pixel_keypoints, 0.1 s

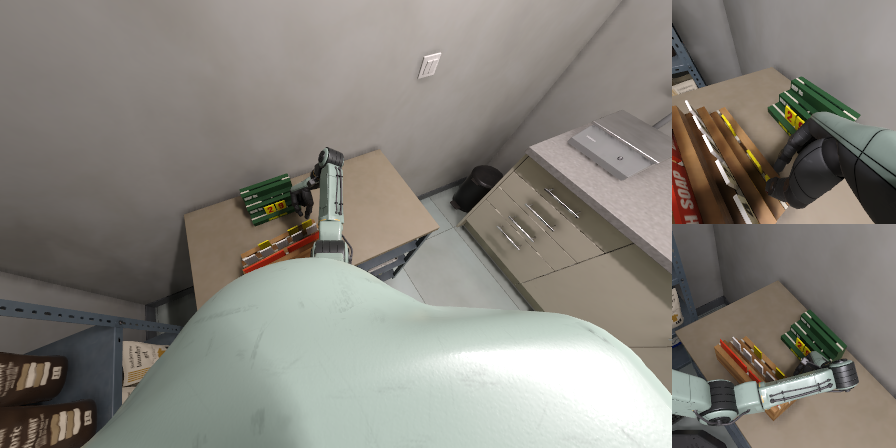R -136 -46 915, -3 86 50, -83 -30 47, 2, tips 25 30 149, 27 60 147, 7 43 87, -12 40 81. Camera 889, 0 -49 -87

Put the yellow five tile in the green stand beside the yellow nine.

R469441499468483501466482496t500499500i500500500m500500500r500500500
